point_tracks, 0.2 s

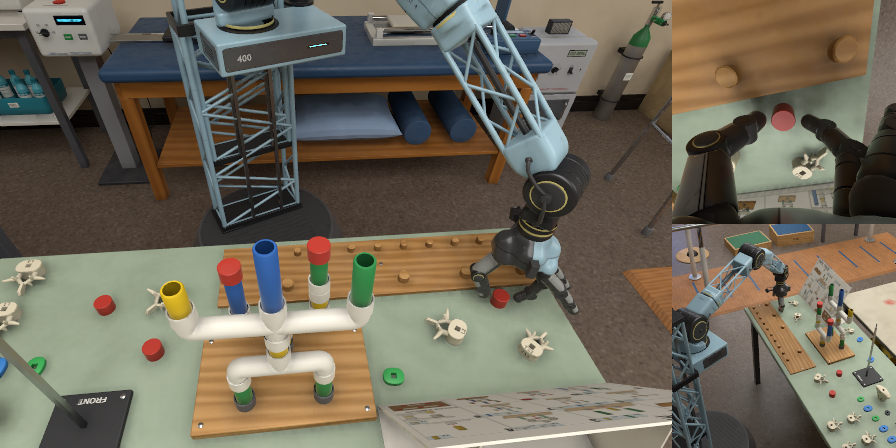R 345 140 835, -3 73 68, 99 12 -9, 47, tips 0 -36 176, 30 125 157, 0 34 178, -30 125 157. Base. Camera 1421, 2 -73 -69
0: (522.1, 251.1, 0.753)
1: (485.9, 288.8, 0.838)
2: (519.0, 293.2, 0.832)
3: (0.000, -0.036, 0.176)
4: (0.030, 0.125, 0.157)
5: (0.000, 0.034, 0.178)
6: (-0.030, 0.125, 0.157)
base: (0.000, 0.000, 0.000)

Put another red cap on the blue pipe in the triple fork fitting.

0: (520.9, 253.4, 0.758)
1: (487.5, 291.1, 0.842)
2: (515.6, 294.8, 0.837)
3: (0.000, -0.030, 0.176)
4: (0.030, 0.124, 0.157)
5: (0.000, 0.029, 0.178)
